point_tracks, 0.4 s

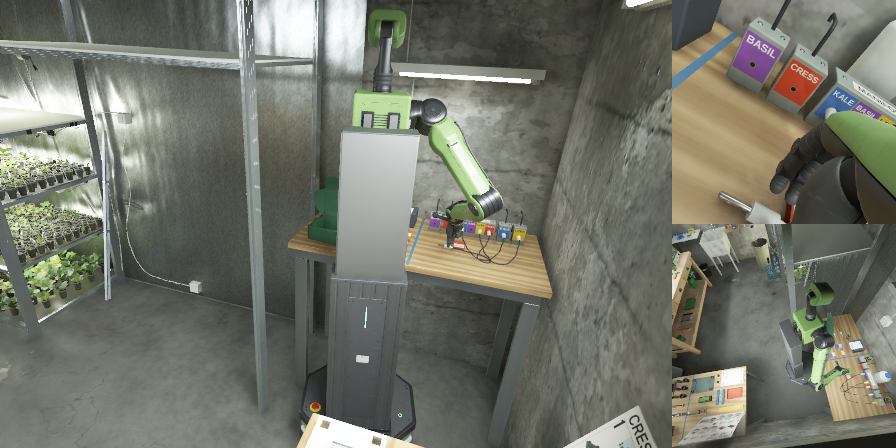R 505 82 1799, -5 90 44, 43 -38 82, 25, tips 15 26 125, 24 67 125, 7 67 125, -10 41 66. Base. Camera 1688, 4 -92 -40
0: (453.5, 217.0, 1.746)
1: (447.5, 243.5, 1.781)
2: (449.6, 239.3, 1.818)
3: (0.015, 0.026, 0.125)
4: (0.024, 0.067, 0.125)
5: (0.007, 0.067, 0.125)
6: (-0.010, 0.041, 0.066)
base: (0.000, 0.000, 0.000)

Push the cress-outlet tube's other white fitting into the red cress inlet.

0: (453.4, 220.6, 1.754)
1: (446.9, 246.9, 1.788)
2: (449.4, 242.9, 1.824)
